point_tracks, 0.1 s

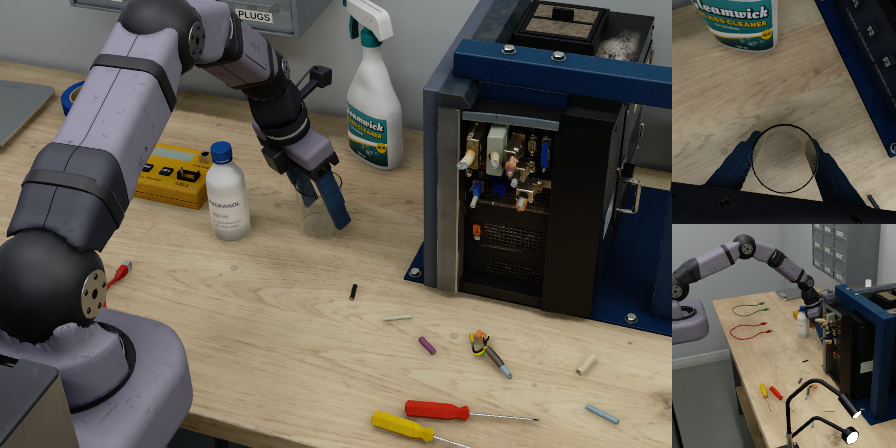R -17 -25 1656, 29 63 72, 62 45 -64, 68. Camera 1863, -5 -79 -60
0: (298.2, 151.6, 1.569)
1: (305.6, 193.5, 1.684)
2: (342.2, 219.5, 1.628)

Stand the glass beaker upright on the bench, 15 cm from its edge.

0: (297.3, 147.1, 1.564)
1: (306.1, 190.1, 1.677)
2: (340.4, 214.8, 1.623)
